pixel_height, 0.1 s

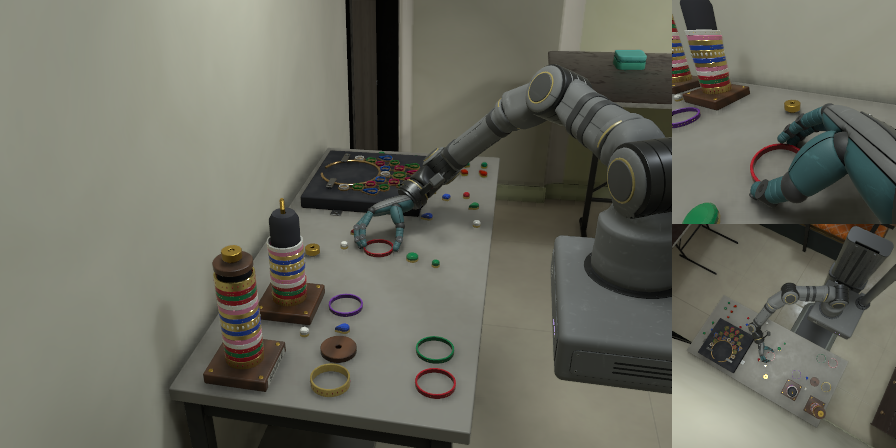R 58 696 1192, -17 67 -72, -98 -10 14, 53, tips 15 7 105, 17 70 106, 4 75 105. Base. Camera 709, -2 48 88, 100 4 0

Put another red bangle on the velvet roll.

R378242016500500500483t498506500i500497500m499496500 B500500500
